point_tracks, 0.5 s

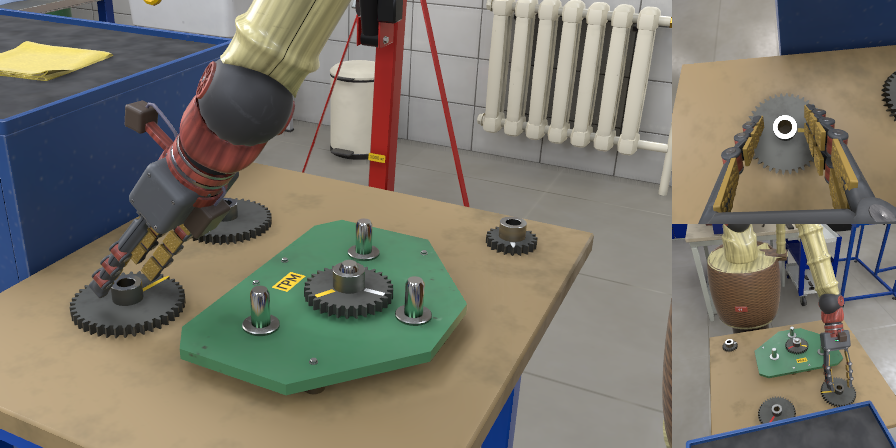R -228 48 896, -54 57 62, 52 -36 78, 55. Camera 480, 0 -90 -43
0: (171.4, 202.7, 0.821)
1: (100.5, 281.6, 0.867)
2: (149.9, 253.8, 0.925)

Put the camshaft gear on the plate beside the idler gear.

0: (172.6, 210.9, 0.826)
1: (115.5, 280.9, 0.887)
2: (138.4, 267.8, 0.914)
